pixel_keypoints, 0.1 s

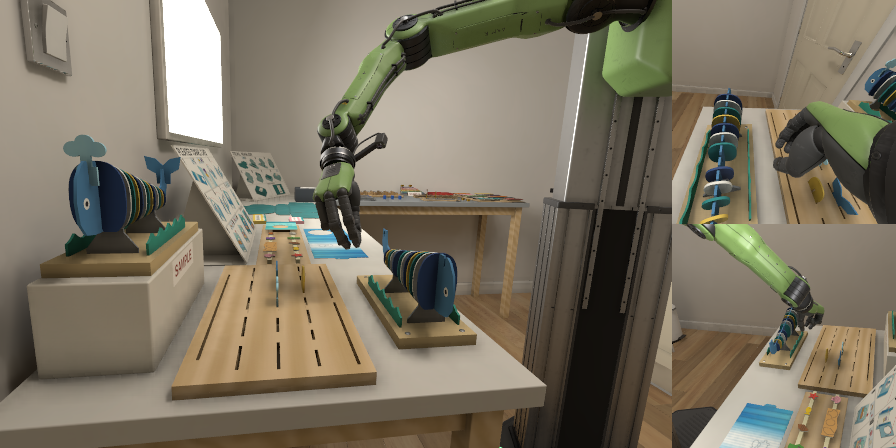R 29 24 606, 25 97 2, -36 11 -93, 14, tips 15 32 124, 23 61 126, 6 62 125, -10 40 66. Base. Camera 250, 3 -98 -18

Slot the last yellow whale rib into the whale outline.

R485426512506526501493531502t500500500i500501500m500500500r500500500 B500500500
